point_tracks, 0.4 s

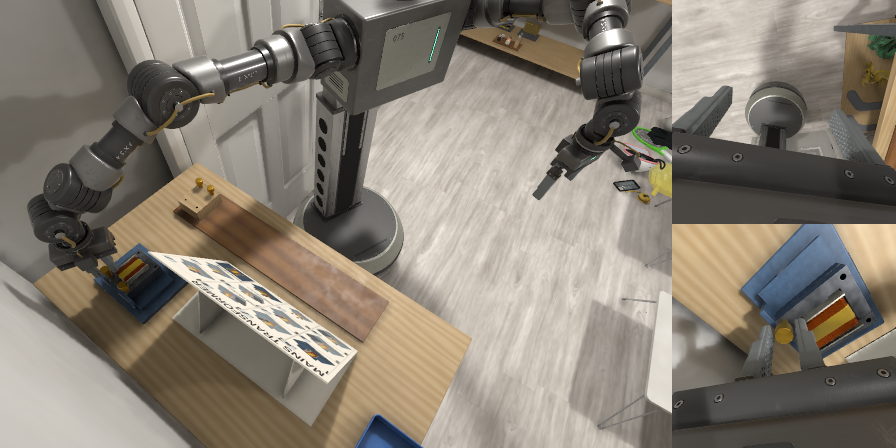R -543 106 863, -7 56 82, 89 -34 30, 26. L 517 -94 866, -7 57 82, -84 42 -36, 110. Base. Camera 901, 7 -57 -82
0: (77.2, 241.3, 0.764)
1: (92.6, 271.8, 0.856)
2: (113.7, 264.5, 0.870)
10: (586.4, 145.0, 0.768)
11: (536.8, 193.6, 0.843)
12: (571.2, 172.7, 0.889)
base: (0.000, 0.000, 0.000)

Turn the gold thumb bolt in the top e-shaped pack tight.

0: (77.2, 241.3, 0.764)
1: (98.3, 276.9, 0.849)
2: (107.7, 259.8, 0.875)
10: (586.4, 144.9, 0.768)
11: (536.7, 193.5, 0.843)
12: (571.2, 172.7, 0.889)
